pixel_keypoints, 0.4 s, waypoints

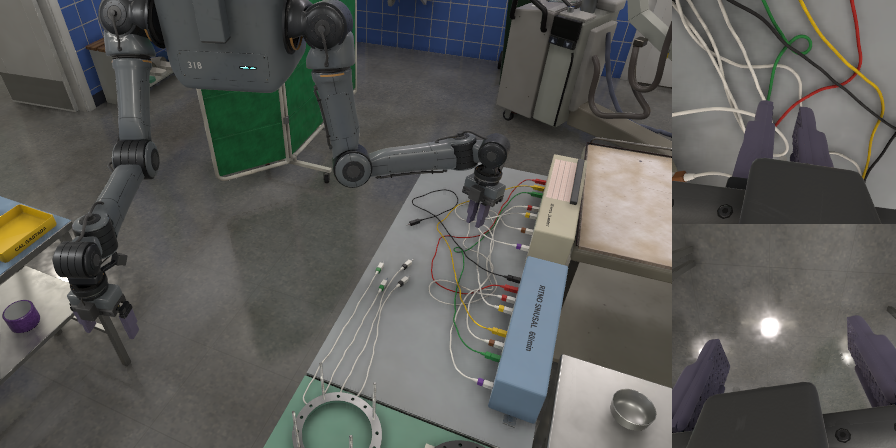R -495 228 1142, 3 76 65, -98 -10 16, 94. L 379 -11 1407, -7 82 56, -69 -45 57, 18. Base. Camera 996, -3 -76 -65

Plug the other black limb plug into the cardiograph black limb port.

R258598500 L644427514628477518637488514 B500500500
